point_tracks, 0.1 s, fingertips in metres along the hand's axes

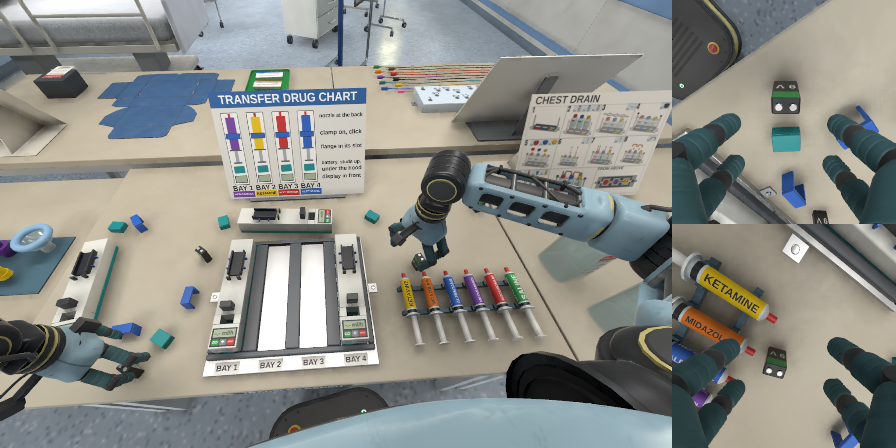R 176 59 598, -1 61 79, -62 -63 48, 64, tips 19 -40 131, 19 40 131, -19 40 131, -19 -40 131. L -398 242 482, 7 49 87, -88 -38 29, 64, tips 19 40 131, 19 -40 131, -19 -40 131, -19 40 131. Base. Camera 611, 0 -61 -79
0: (427.1, 215.6, 0.502)
1: (426.5, 261.7, 0.577)
2: (398.5, 236.8, 0.618)
3 thumb: (0.019, -0.040, 0.131)
4 index: (0.019, 0.040, 0.131)
5 middle: (-0.019, 0.040, 0.131)
6 ring: (-0.019, -0.040, 0.131)
10: (53.9, 349.3, 0.378)
11: (105.1, 342.5, 0.494)
12: (134.3, 366.3, 0.470)
13 thumb: (0.019, 0.040, 0.131)
14 index: (0.019, -0.040, 0.131)
15 middle: (-0.019, -0.040, 0.131)
16 ring: (-0.019, 0.040, 0.131)
base: (0.000, 0.000, 0.000)

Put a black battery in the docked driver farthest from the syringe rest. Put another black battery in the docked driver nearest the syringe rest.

0: (442.3, 211.8, 0.512)
1: (437.3, 259.5, 0.584)
2: (414.3, 231.7, 0.630)
3 thumb: (0.019, -0.041, 0.131)
4 index: (0.019, 0.041, 0.131)
5 middle: (-0.019, 0.041, 0.131)
6 ring: (-0.019, -0.041, 0.131)
10: (54.1, 349.6, 0.378)
11: (105.1, 342.6, 0.494)
12: (134.5, 366.5, 0.470)
13 thumb: (0.019, 0.041, 0.131)
16 ring: (-0.019, 0.041, 0.131)
